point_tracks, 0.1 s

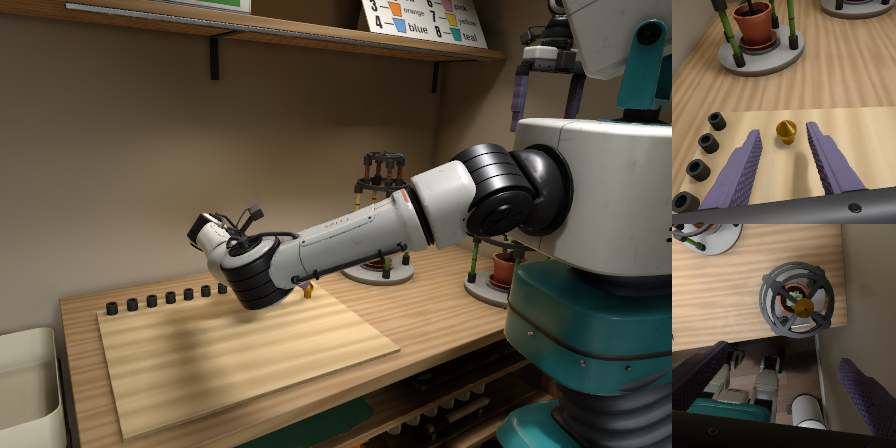R 463 -216 1002, -5 96 28, 96 -3 28, 128. L -94 127 1041, 60 43 68, 64 25 -73, 52. Base. Camera 483, 5 -96 -28
0: (551.1, 70.3, 0.968)
1: (513.3, 125.8, 0.981)
2: (568.1, 127.5, 1.023)
10: (257.7, 258.3, 0.959)
11: (303.8, 282.8, 1.014)
12: (285.9, 272.4, 1.067)
base: (0.000, 0.000, 0.000)

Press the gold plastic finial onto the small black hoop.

0: (551.0, 70.3, 0.969)
1: (513.2, 125.8, 0.982)
2: (568.0, 127.5, 1.023)
10: (257.5, 261.6, 0.960)
11: (303.7, 286.3, 1.014)
12: (286.0, 275.6, 1.067)
